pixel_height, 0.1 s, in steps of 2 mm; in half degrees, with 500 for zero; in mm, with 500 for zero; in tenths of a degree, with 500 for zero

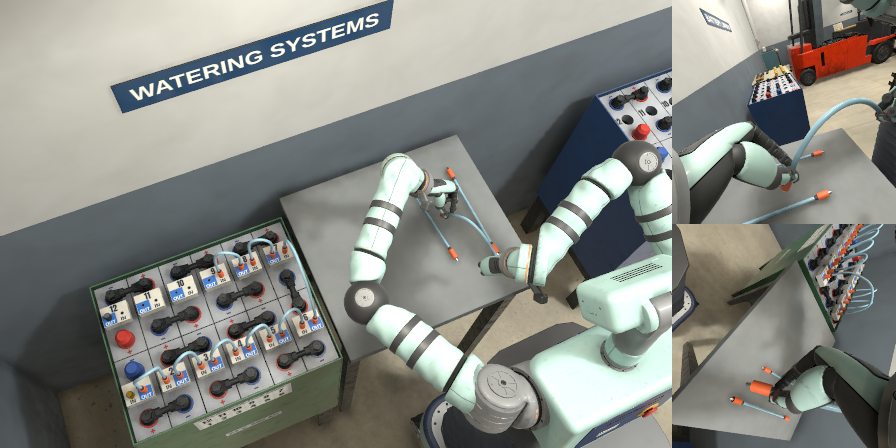R 396 1352 572, 42 77 48, -89 44 8, 0, tips 13 33 105, 13 49 106, 6 38 51. L 291 1353 699, 27 89 -37, -80 -1 -61, 0, tips 11 -31 105, 13 -47 106, 5 -38 52. Base. Camera 2394, 2 90 44, 100 -2 0

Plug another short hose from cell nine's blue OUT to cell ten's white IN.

R499262521t503523490i505475488m500500501 L449211521500500500500t504474489i505525488m500500500 B500509501
